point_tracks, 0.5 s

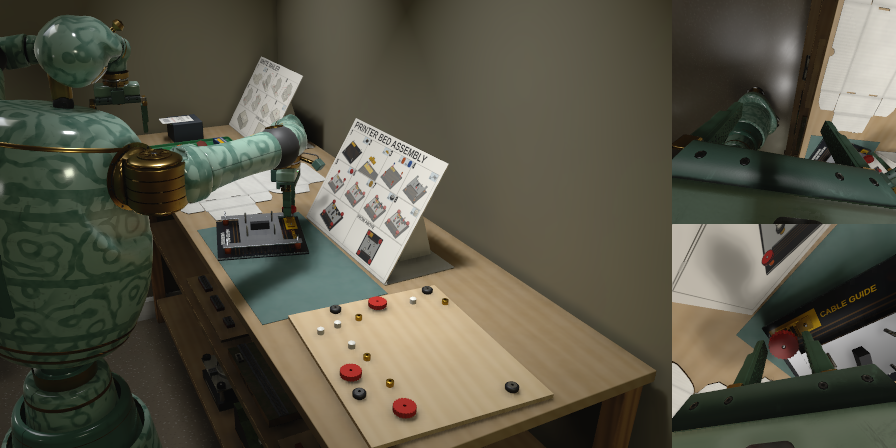R -125 -43 1744, -1 91 41, -10 41 -91, 49. L -565 -249 1720, -1 91 41, 94 -13 31, 110. Base. Camera 720, 1 -91 -41
0: (287.4, 164.3, 1.695)
1: (290.3, 201.9, 1.776)
2: (286.1, 211.9, 1.713)
10: (115.1, 83.0, 1.671)
11: (146.3, 126.4, 1.740)
12: (94.9, 130.6, 1.700)
base: (0.000, 0.000, 0.000)

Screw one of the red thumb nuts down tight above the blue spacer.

0: (287.7, 164.4, 1.695)
1: (286.9, 205.6, 1.752)
2: (290.0, 208.2, 1.736)
